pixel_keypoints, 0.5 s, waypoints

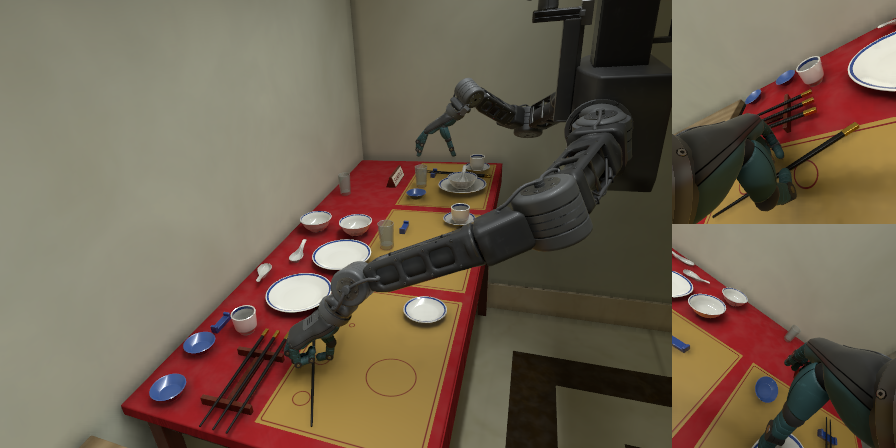R 343 -243 1553, 11 89 44, -92 -8 38, 96, tips 15 -12 123, 21 106 124, 4 106 125, -13 107 122. L -49 289 941, 11 89 44, 99 -11 -2, 8, tips 17 -30 106, 18 -63 108, 6 -43 74, -10 -40 66. Base. Camera 1435, -11 -89 -44

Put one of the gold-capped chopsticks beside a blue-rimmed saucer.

R598341500t500500500 L469648508481714508471715508t500500500i500500500m500500500r500500501 B500500500
